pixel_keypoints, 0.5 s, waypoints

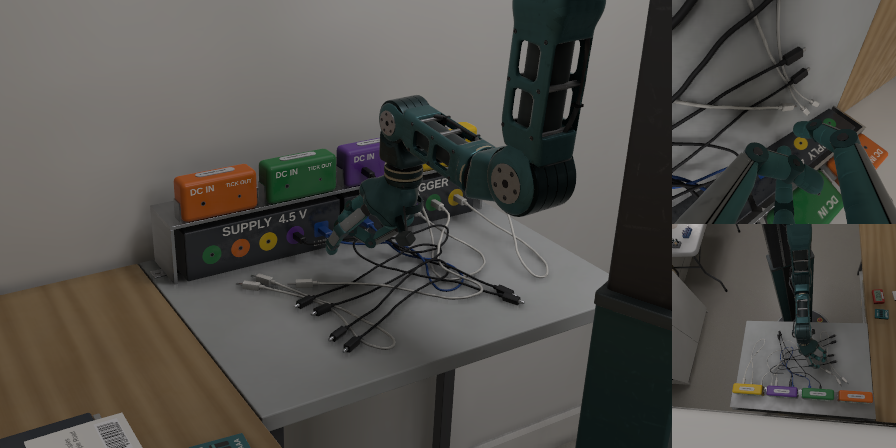R 10 36 1489, -64 63 44, -74 -66 -14, 33, tips 0 30 107, 19 11 152, -19 11 153. Base. Camera 1563, 0 -90 -43

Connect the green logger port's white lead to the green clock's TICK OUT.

R521467534484559519462536512t500500499i500500499m500500500 B500500500
